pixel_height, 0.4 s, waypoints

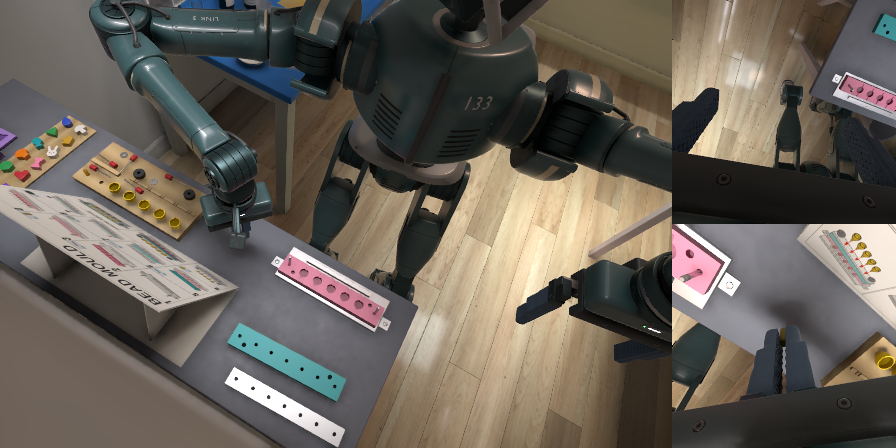R -97 669 346, -1 100 0, -93 -1 -38, 5. L 337 414 109, 1 100 0, -94 1 35, 110. Base. Camera 773, 11 86 49, 99 -13 0

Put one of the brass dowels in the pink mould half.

R286255095499468499495 L574332359500500501500 B500500500
